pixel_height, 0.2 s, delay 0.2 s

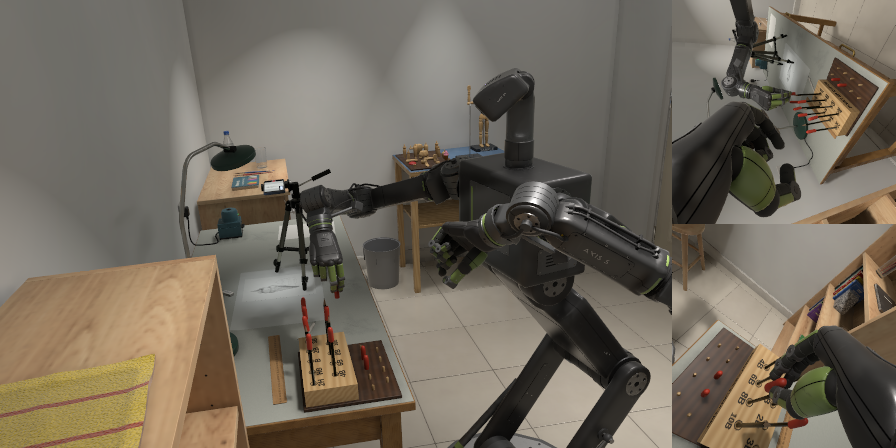R -51 600 1199, 1 100 0, 16 0 -99, 3, tips 15 36 124, 24 55 125, 6 54 125, -10 43 56, -22 42 51. L 148 436 863, -67 74 -4, 4 -2 -100, 10, tips 18 -29 106, 18 -64 108, 7 -44 74, -10 -40 66, -21 -39 60. Base. Camera 837, -3 34 94, 100 8 0

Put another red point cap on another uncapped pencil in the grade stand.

R322279244501507501497t501510497i498494498m500494498r500500500l501499501 L438279401500500500501t500500500i500500500m500501500r500500500l500500500 B500500500
